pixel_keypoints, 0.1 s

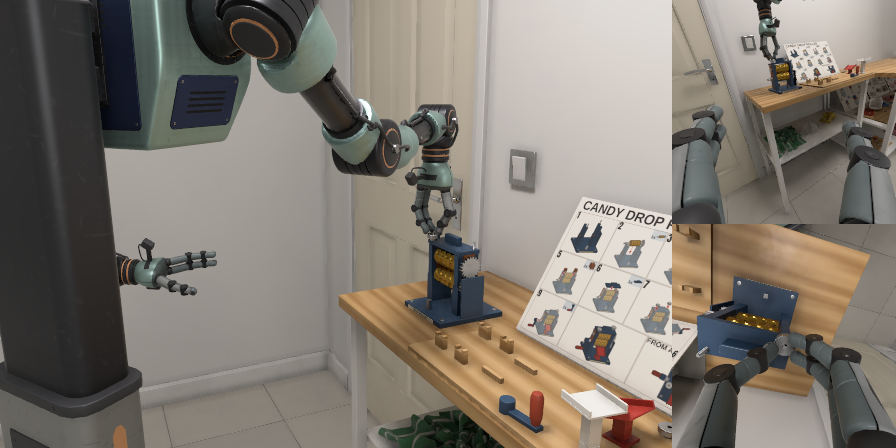R 218 7 1276, 2 97 23, -64 -17 75, 11, tips 0 -15 145, 12 12 146, -12 14 146. L -309 114 1307, 100 2 -9, -9 42 -90, 126, tips 0 75 145, 12 -74 147, -12 -74 147. Base. Camera 1339, -2 -97 -23

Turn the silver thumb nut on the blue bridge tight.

R597426500599509495593503505t500500500i500501501m500499501 L315571500355598500374551500 B500500500
